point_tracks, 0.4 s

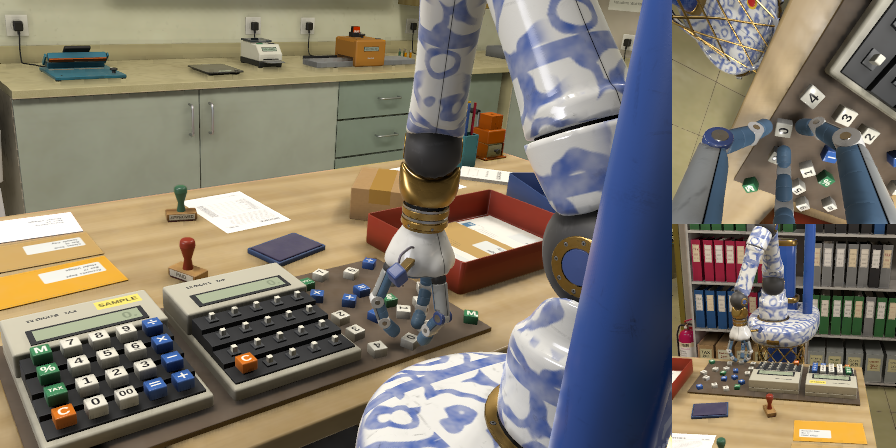R 104 140 901, -6 93 36, -57 -33 75, 31, tips 0 -24 147, 21 12 147, -20 12 147. Base. Camera 487, 6 -93 -36
0: (420.4, 244.9, 0.858)
1: (423.5, 334.2, 0.882)
2: (398.9, 317.4, 0.920)
3: (0.000, -0.024, 0.147)
4: (0.021, 0.012, 0.147)
5: (-0.020, 0.012, 0.147)
base: (0.000, 0.000, 0.000)

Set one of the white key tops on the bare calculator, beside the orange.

0: (419.3, 254.1, 0.862)
1: (419.7, 340.7, 0.891)
2: (400.4, 327.3, 0.921)
3: (0.000, -0.018, 0.147)
4: (0.017, 0.010, 0.147)
5: (-0.015, 0.009, 0.147)
